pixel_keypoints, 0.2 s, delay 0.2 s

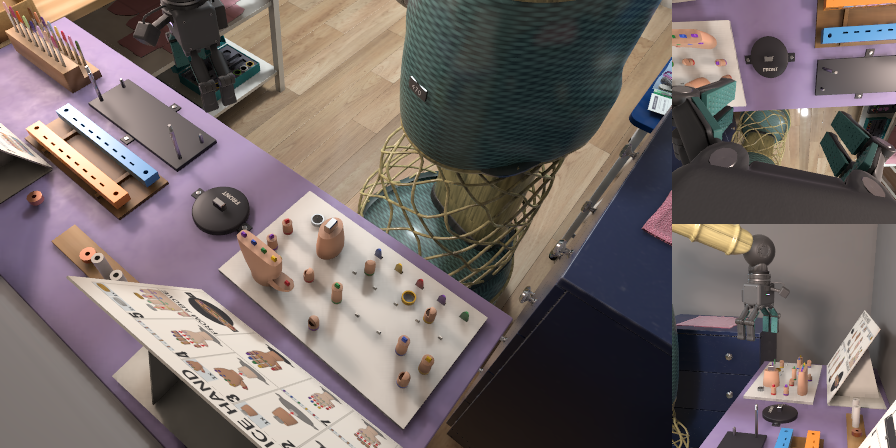R -210 -226 824, -2 57 82, -51 -71 49, 112. Camera 1628, 2 -57 -82

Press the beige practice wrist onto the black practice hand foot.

R393259418431396432379324426
